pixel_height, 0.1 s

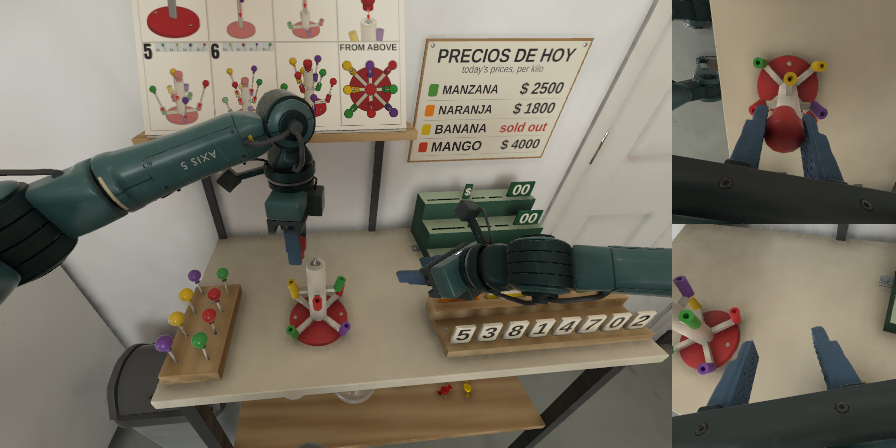R 146 364 371, -44 64 63, 82 0 58, 52. L -63 301 353, 0 100 -1, 10 1 100, 30. Base. Head -5 35. Camera 499, 0 58 82, 100 0 0

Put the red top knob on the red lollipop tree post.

R415268136 L310247197500487500494 B500500500
